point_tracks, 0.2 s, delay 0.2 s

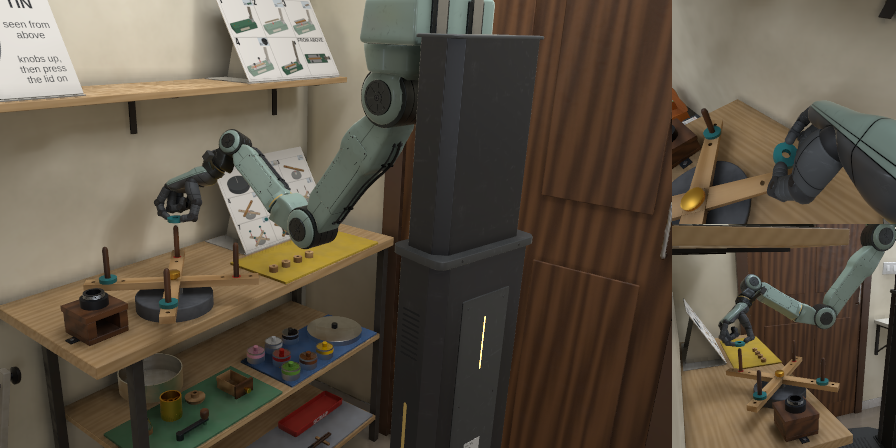R -430 -6 1651, -19 98 -10, -92 -14 37, 20, tips 23 29 129, 23 82 131, 8 53 79, -14 50 70. Base. Camera 1504, 2 -95 -30
0: (183.3, 177.1, 1.663)
1: (179.8, 221.8, 1.644)
2: (167.5, 219.7, 1.659)
3: (0.023, 0.029, 0.129)
4: (0.023, 0.082, 0.131)
5: (0.008, 0.053, 0.079)
6: (-0.014, 0.050, 0.070)
base: (0.000, 0.000, 0.000)

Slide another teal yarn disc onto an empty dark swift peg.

0: (183.6, 179.3, 1.665)
1: (179.5, 223.9, 1.647)
2: (168.3, 221.9, 1.660)
3: (0.023, 0.031, 0.128)
4: (0.023, 0.079, 0.130)
5: (0.008, 0.053, 0.081)
6: (-0.014, 0.050, 0.072)
